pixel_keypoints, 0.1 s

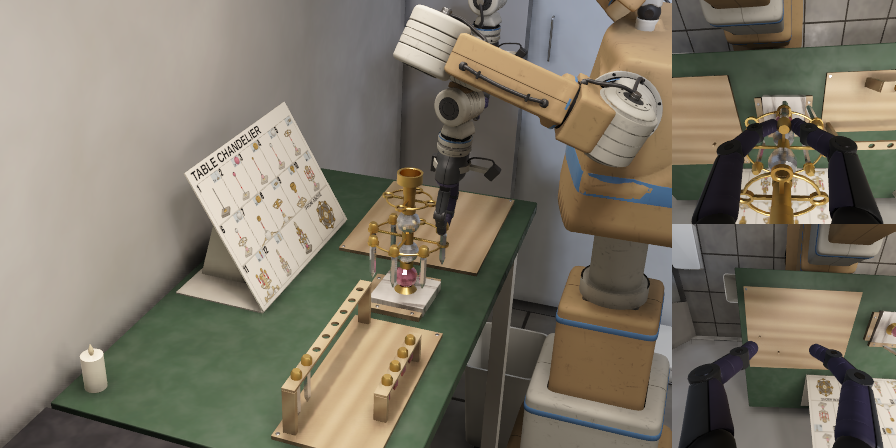R 308 -249 1964, 0 89 45, -36 43 -83, 60, tips 0 -39 146, 0 38 147. L 199 0 1685, -5 87 49, -37 43 -82, 12, tips 0 15 146, 0 -14 147. Base. Camera 934, 0 -89 -45

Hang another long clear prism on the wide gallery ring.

R646244500647316501638335499t500499500i500500500 L613426506604516509607509503t500483492i500526487
